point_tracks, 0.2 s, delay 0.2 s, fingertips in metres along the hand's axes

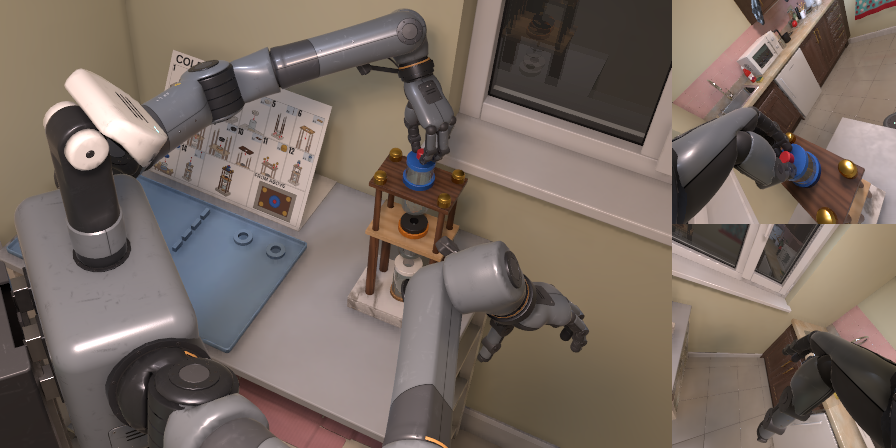R 252 155 1221, -3 69 72, 92 -27 30, 96, tips 17 -13 122, 29 106 123, 6 107 125, -18 107 121. L 157 -132 1661, -3 70 71, -56 -60 57, 15, tips 16 -30 124, 25 -62 124, 6 -61 125, -14 -43 56. Base. Camera 2315, 3 -69 -72
0: (541.2, 280.6, 1.134)
1: (486.1, 352.1, 1.204)
2: (560.1, 325.5, 1.238)
3 thumb: (0.017, -0.013, 0.122)
4 index: (0.029, 0.106, 0.123)
5 middle: (0.006, 0.107, 0.125)
6 ring: (-0.018, 0.107, 0.121)
10: (428.0, 97.3, 1.576)
11: (415.4, 144.9, 1.671)
12: (427.1, 155.6, 1.651)
13 thumb: (0.016, -0.030, 0.124)
14 index: (0.025, -0.062, 0.124)
15 middle: (0.006, -0.061, 0.125)
16 ring: (-0.014, -0.043, 0.056)
base: (0.000, 0.000, 0.000)

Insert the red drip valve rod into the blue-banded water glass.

0: (541.1, 280.6, 1.134)
1: (485.9, 352.1, 1.204)
2: (560.0, 325.4, 1.238)
10: (428.0, 97.3, 1.576)
11: (412.0, 141.8, 1.677)
12: (430.6, 158.7, 1.645)
13 thumb: (0.016, -0.020, 0.124)
14 index: (0.026, -0.073, 0.124)
15 middle: (0.006, -0.073, 0.125)
16 ring: (-0.014, -0.041, 0.062)
